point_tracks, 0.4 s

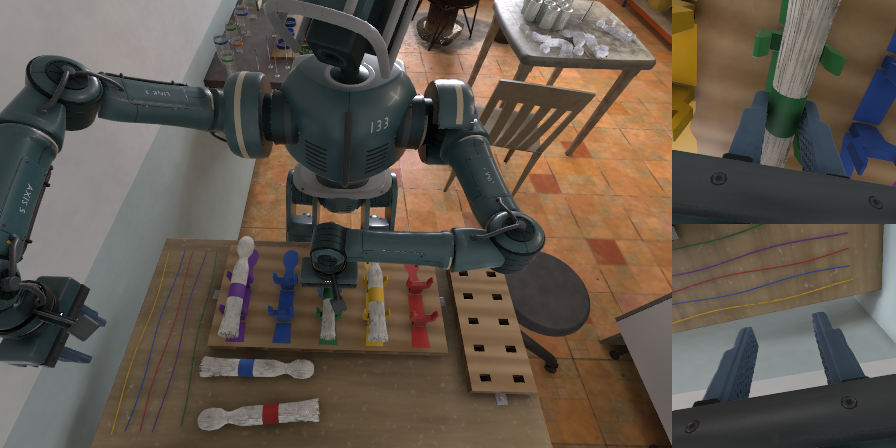R -394 184 529, -2 56 83, -2 83 -56, 46. L -15 153 747, -2 57 82, -100 -3 0, 25. Base. Camera 771, 2 -56 -83
0: (32.2, 313.6, 0.429)
1: (96.3, 317.9, 0.547)
2: (78.3, 360.3, 0.510)
10: (328.4, 266.3, 0.648)
11: (318.3, 290.5, 0.747)
12: (338.4, 291.0, 0.747)
base: (0.000, 0.000, 0.000)

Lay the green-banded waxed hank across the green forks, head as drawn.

0: (32.2, 313.6, 0.429)
1: (96.3, 317.9, 0.547)
2: (78.3, 360.2, 0.511)
10: (328.3, 266.2, 0.648)
11: (315.2, 290.4, 0.747)
12: (341.5, 291.0, 0.747)
